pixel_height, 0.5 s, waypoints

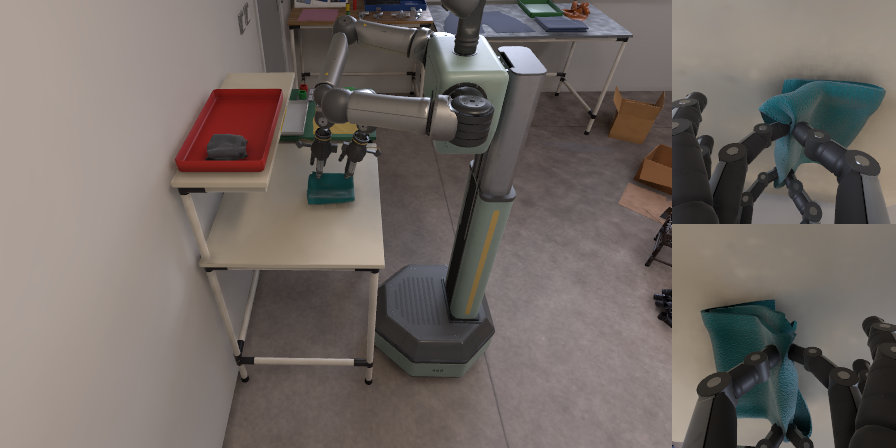R -90 966 1361, -15 99 -5, -5 4 100, 2, tips 0 -12 143, 23 79 144, 0 8 146, -23 77 145. L 20 968 1366, -31 95 7, 1 8 -100, 1, tips 0 17 142, 23 -78 145, 0 -1 146, -23 -79 145. Base. Camera 1039, -2 67 74, 100 2 0

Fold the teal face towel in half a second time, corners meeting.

R315169145500500500498t500522489i500498501m500466478r500500500 L345169143500500500499t500482493i500500500m500534475r500500500 B500500500
